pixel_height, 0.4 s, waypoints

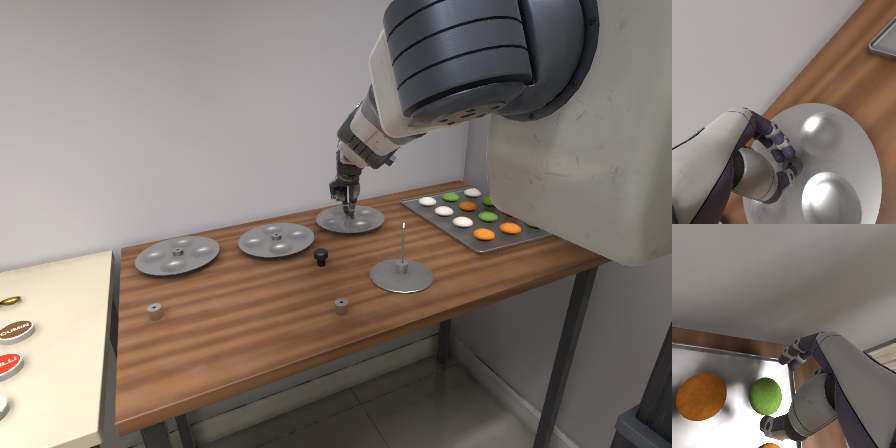R 520 416 1002, 0 100 0, 100 0 -9, 66, tips 15 6 124, 24 87 125, 6 88 125, -10 40 66, -21 39 60. L 28 449 1071, 0 100 0, 17 0 -99, 9, tips 15 -36 122, 23 -59 123, 6 -62 124, -9 -40 60, -21 -40 55. Base. Camera 484, -1 42 91, 100 3 0

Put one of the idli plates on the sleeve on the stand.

R536203068500500500501t500500500i500500500m500500500r500500500l501500500 L349211033500500500524t500515502i501487502m500491501r499499505l500502503 B500500500
